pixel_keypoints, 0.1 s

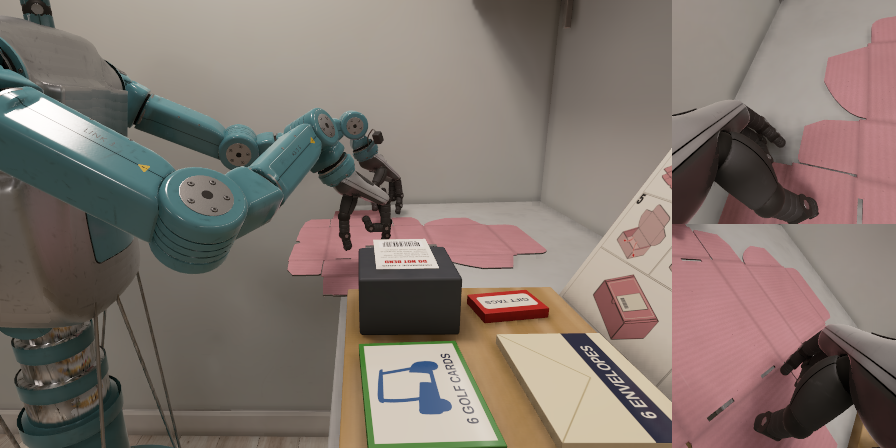R 55 32 780, 0 96 27, 96 -7 26, 35, tips 15 12 125, 15 82 126, 6 44 74. L 129 -42 1072, 0 100 -9, -75 -6 -66, 47, tips 15 -4 124, 15 -89 126, 6 -43 74. Base. Camera 1118, -4 -96 -28

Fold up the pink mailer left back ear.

R516424564503517563532511562t500497500i500502500m500500500 L552405498546474499561477495t500499500i500500500m500500501 B500500500
